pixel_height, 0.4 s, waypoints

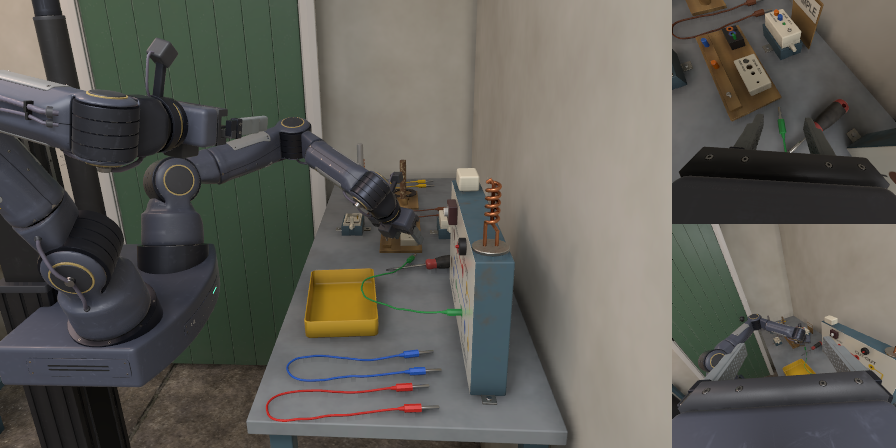R -169 139 819, 41 13 90, 90 12 -42, 110. L 154 547 1320, 43 73 53, 78 0 -63, 57. Base. Camera 625, -2 36 93, 100 5 0

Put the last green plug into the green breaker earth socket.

R224117486 L408240058500498500502 B500500500
